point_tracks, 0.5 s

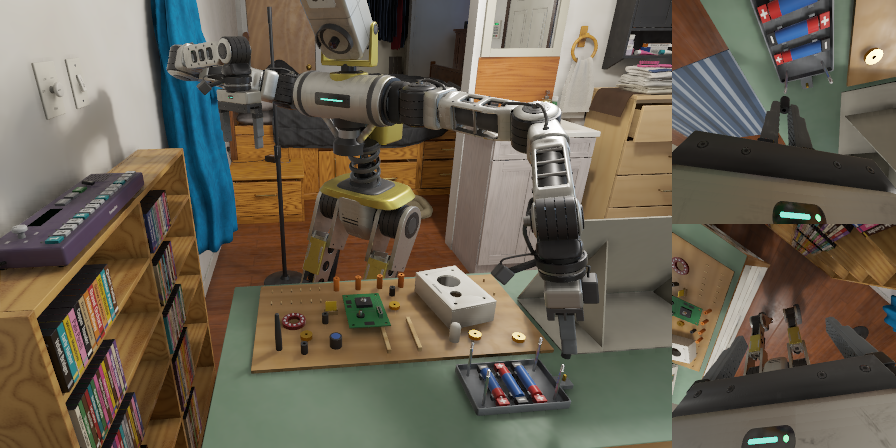R -234 -211 1091, 1 92 40, -78 -25 58, 110. L 366 185 684, 24 93 29, 41 -37 83, 13. Base. Camera 569, 0 -92 -40
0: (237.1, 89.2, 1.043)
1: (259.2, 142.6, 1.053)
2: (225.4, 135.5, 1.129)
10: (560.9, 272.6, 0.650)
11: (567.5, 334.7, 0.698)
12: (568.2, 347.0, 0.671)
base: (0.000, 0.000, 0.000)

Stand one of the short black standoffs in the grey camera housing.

0: (237.2, 89.2, 1.043)
1: (259.2, 142.6, 1.053)
2: (225.4, 135.5, 1.129)
10: (558.4, 284.2, 0.657)
11: (565.2, 345.6, 0.704)
12: (565.7, 356.6, 0.680)
